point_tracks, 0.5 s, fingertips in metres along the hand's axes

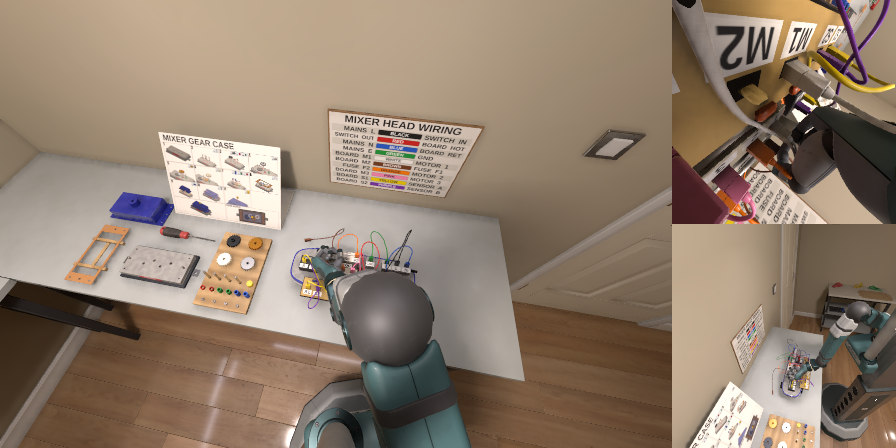R -6 70 827, 36 -62 70, -93 -16 33, 0, tips 18 42 107, 19 51 109, 7 45 62. Base. Head 82 58. Camera 856, 0 -53 -85
0: (317.5, 275.0, 0.742)
1: (336.2, 246.3, 0.823)
2: (330.2, 245.1, 0.830)
3 thumb: (0.018, 0.042, 0.107)
4 index: (0.019, 0.051, 0.109)
5 middle: (0.007, 0.045, 0.062)
base: (0.000, 0.000, 0.000)
head: (1.432, 1.014)

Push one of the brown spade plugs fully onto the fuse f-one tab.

0: (317.6, 274.3, 0.739)
1: (336.5, 245.7, 0.820)
2: (330.3, 244.5, 0.827)
3 thumb: (0.023, 0.068, 0.084)
4 index: (0.026, 0.027, 0.086)
5 middle: (0.007, 0.045, 0.061)
